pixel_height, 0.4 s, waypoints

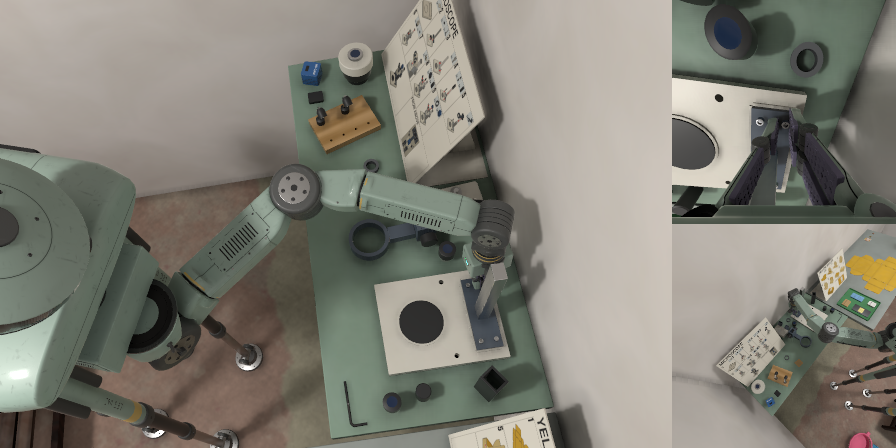R 194 1247 428, 4 100 -9, 97 -1 26, 13. Base. Camera 1295, -9 90 42, 100 10 0

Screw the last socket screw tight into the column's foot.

R481280048500511499494 B500500500
